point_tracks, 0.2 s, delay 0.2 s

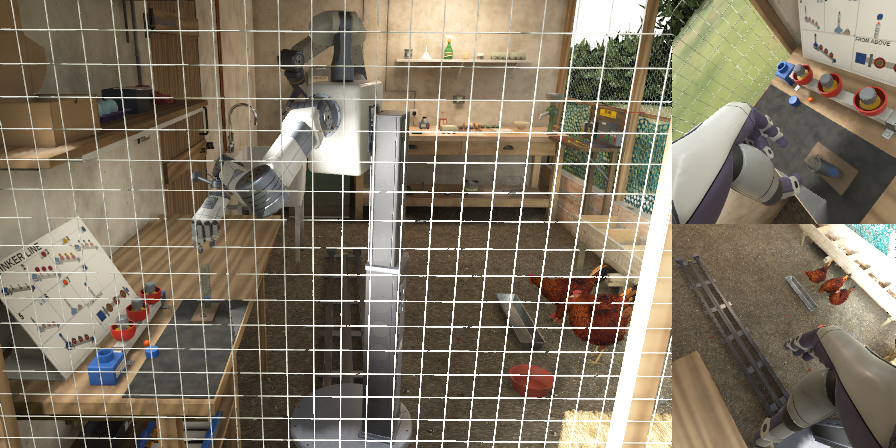R -143 -409 1982, -34 82 47, 81 1 58, 96, tips 15 -12 123, 21 106 124, 4 106 125, -13 107 122, -28 104 102. L -360 60 1479, -1 95 31, 39 -28 88, 21, tips 15 -21 124, 15 -73 125, 6 -43 74, -10 -40 66, -21 -39 60. Base. Camera 1571, 1 -95 -31
0: (306.9, 83.0, 1.926)
1: (283.1, 111.2, 1.949)
2: (309.8, 115.2, 2.016)
3: (0.015, -0.012, 0.123)
4: (0.021, 0.106, 0.124)
5: (0.004, 0.106, 0.125)
6: (-0.013, 0.107, 0.122)
7: (-0.028, 0.104, 0.102)
10: (202.4, 202.8, 1.442)
11: (209.7, 242.1, 1.497)
12: (200.7, 246.8, 1.461)
13: (0.015, -0.021, 0.124)
14: (0.015, -0.073, 0.125)
15: (0.006, -0.043, 0.074)
16: (-0.010, -0.040, 0.066)
17: (-0.021, -0.039, 0.060)
base: (0.000, 0.000, 0.000)

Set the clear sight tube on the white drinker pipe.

0: (307.0, 83.0, 1.926)
1: (283.3, 111.2, 1.948)
2: (309.9, 115.2, 2.016)
10: (202.0, 206.4, 1.445)
11: (209.2, 245.5, 1.500)
12: (200.4, 250.3, 1.464)
13: (0.015, -0.022, 0.124)
14: (0.015, -0.072, 0.125)
15: (0.006, -0.043, 0.075)
16: (-0.010, -0.040, 0.065)
17: (-0.021, -0.039, 0.059)
